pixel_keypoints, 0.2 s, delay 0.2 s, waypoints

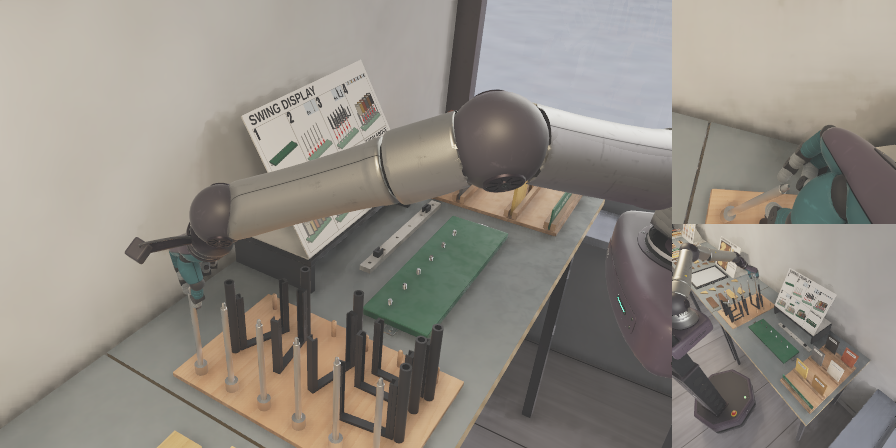R -225 109 966, -4 83 56, -52 -49 70, 12, tips 15 28 124, 15 66 125, 6 44 75, -10 40 67, -21 39 60. Base. Camera 773, 1 -85 -53

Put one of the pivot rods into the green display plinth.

R348510502360614500352594503t500500500i500500500m500500499r500500500l500500500 B500500500
